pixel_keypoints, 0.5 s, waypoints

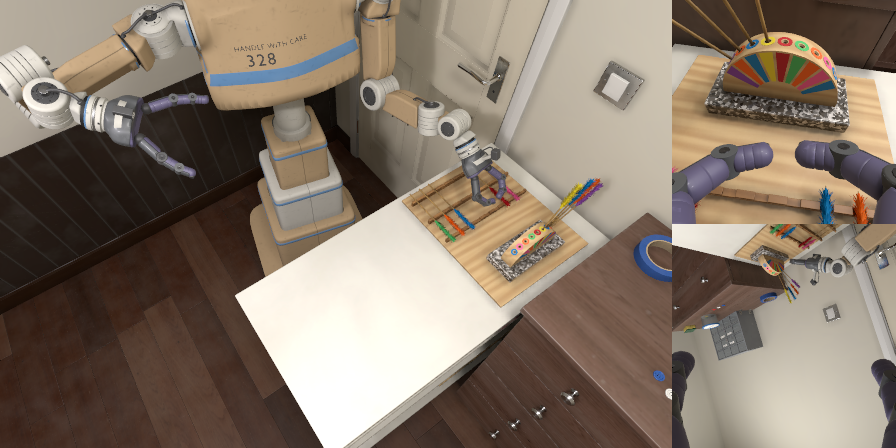R -263 -166 802, 94 16 30, 9 -97 23, 126, tips 0 -74 146, 0 74 147. L 430 -60 1148, 52 85 12, -74 52 -42, 14, tips 0 15 130, 0 -15 131. Base. Camera 1062, -4 -54 -84

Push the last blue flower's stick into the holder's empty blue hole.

R289343500352421500365313500i500500500 L620403502617462556626453552t500500500i500499500 B500500500
